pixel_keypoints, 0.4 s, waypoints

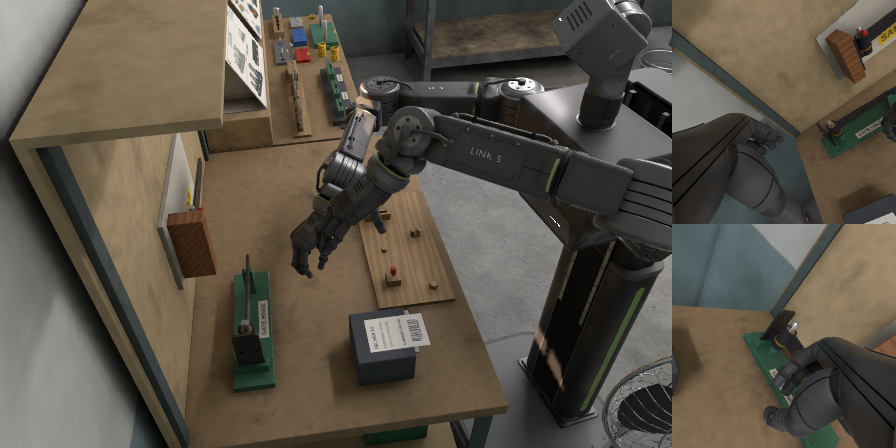R -44 90 1115, 5 84 55, -78 37 -51, 19, tips 13 23 104, 20 55 106, 5 55 105, -8 34 55, -18 33 50. L 25 18 864, 5 74 67, 96 -22 18, 81, tips 13 10 103, 18 -89 104, 3 -90 105, -11 -90 102, -24 -88 86. Base. Camera 941, -4 -74 -67

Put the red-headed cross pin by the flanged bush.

R543475534546532546541551540t500500500r500500500l500499500 L512424500545505500484527500 B500500500
